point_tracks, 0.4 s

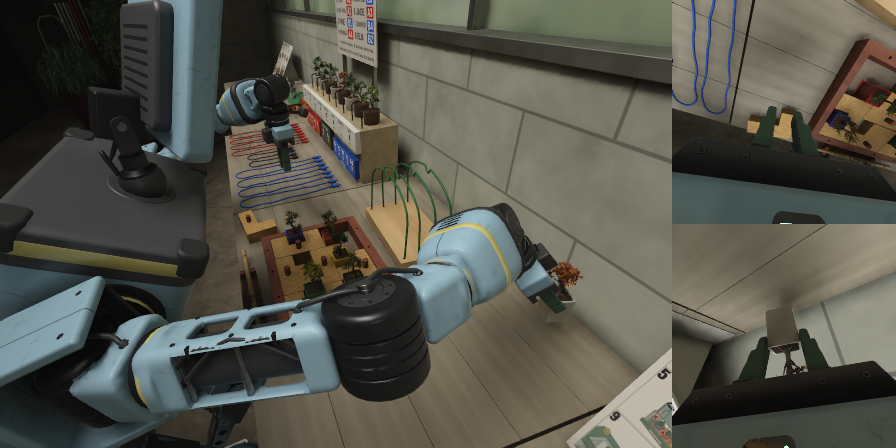R 393 132 639, 70 59 40, 0 -56 83, 42. L -147 -171 1008, 9 83 55, 42 47 -78, 23. Base. Camera 601, -8 -83 -56
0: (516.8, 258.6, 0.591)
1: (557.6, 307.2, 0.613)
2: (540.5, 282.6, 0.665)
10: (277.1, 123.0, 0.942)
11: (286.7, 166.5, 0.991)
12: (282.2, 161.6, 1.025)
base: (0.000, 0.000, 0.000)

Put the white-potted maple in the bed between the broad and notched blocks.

0: (516.6, 258.5, 0.591)
1: (556.0, 304.9, 0.618)
2: (541.6, 284.3, 0.660)
10: (277.0, 123.0, 0.942)
11: (286.6, 166.5, 0.991)
12: (282.1, 161.6, 1.024)
base: (-0.037, 0.002, 0.000)
